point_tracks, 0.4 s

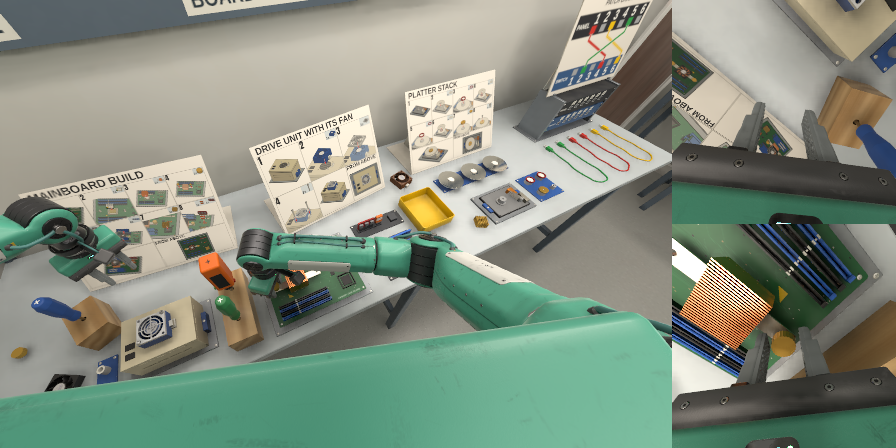R -169 175 720, 0 58 82, -23 79 -56, 33. L -524 117 631, -1 59 81, -56 66 -49, 42. Base. Camera 1581, 0 -59 -81
0: (264.6, 267.0, 0.623)
1: (277.4, 277.4, 0.735)
2: (270.5, 295.1, 0.705)
10: (80.6, 245.4, 0.534)
11: (106.5, 281.0, 0.616)
12: (131.2, 261.9, 0.646)
base: (0.000, 0.000, 0.000)

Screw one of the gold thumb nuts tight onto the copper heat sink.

0: (264.5, 266.7, 0.624)
1: (269.7, 278.8, 0.734)
2: (278.2, 293.9, 0.708)
10: (80.8, 245.2, 0.534)
11: (106.6, 280.9, 0.616)
12: (131.3, 261.8, 0.646)
